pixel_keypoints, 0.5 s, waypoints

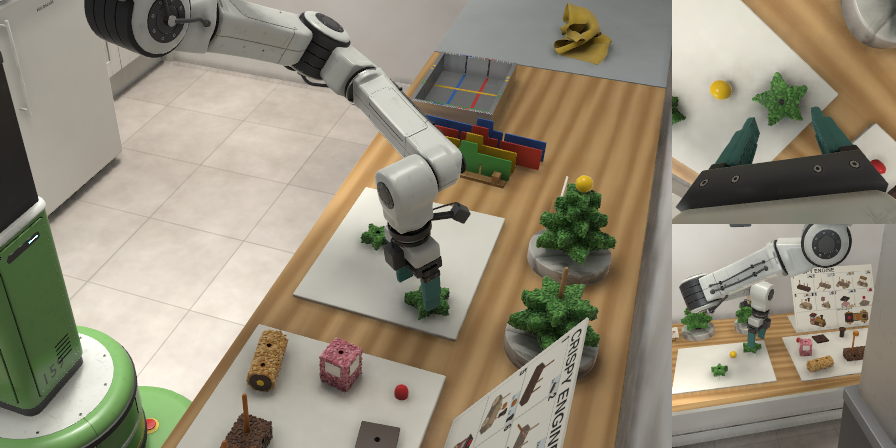R 139 107 1384, 16 74 65, 48 52 -71, 74. Base. Camera 971, 0 -80 -60

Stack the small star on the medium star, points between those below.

R577538517569591514597635518 B500500500
